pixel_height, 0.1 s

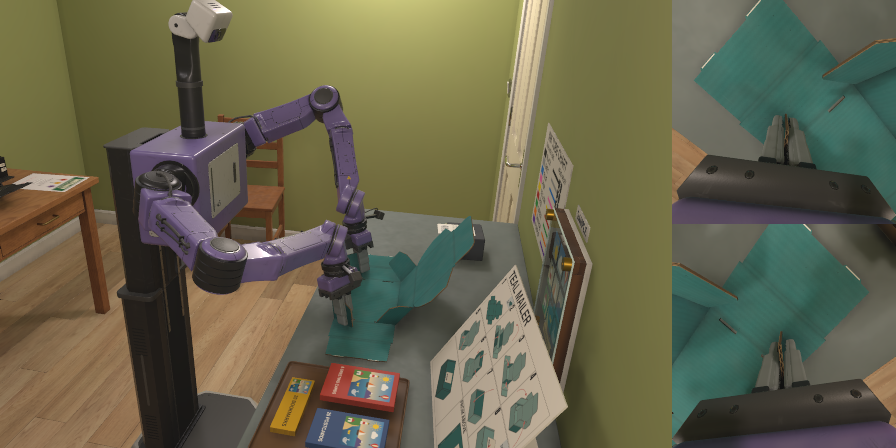R 38 768 1183, 18 98 -11, -74 6 -67, 9. L 95 769 1460, 21 98 3, 42 -6 -91, 9. Base. Camera 795, 1 40 92, 100 -2 0

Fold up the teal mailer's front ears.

R350312028494450501501 L364269027505550499501 B500500500
